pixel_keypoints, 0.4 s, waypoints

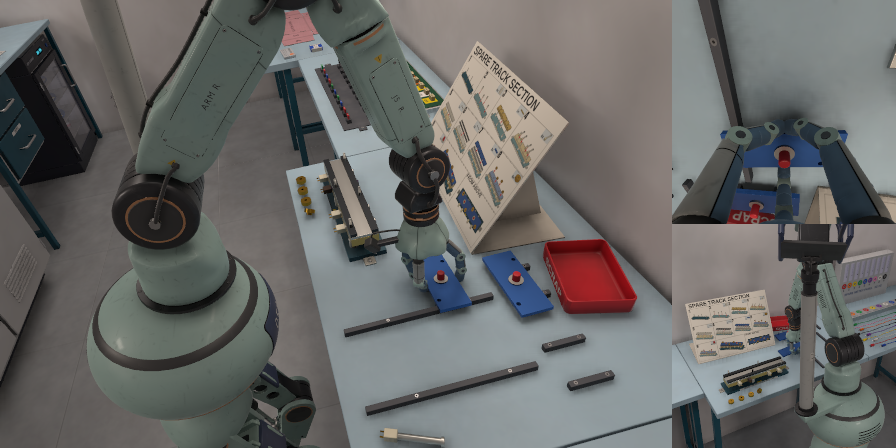R 165 110 879, 14 82 56, 33 -57 75, 36, tips 0 -6 146, 5 4 146, -58 33 147. Base. Camera 677, -13 -76 -63

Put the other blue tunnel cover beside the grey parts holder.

R584507498585596504588574492t500510494i486491490m516491502 B500500500
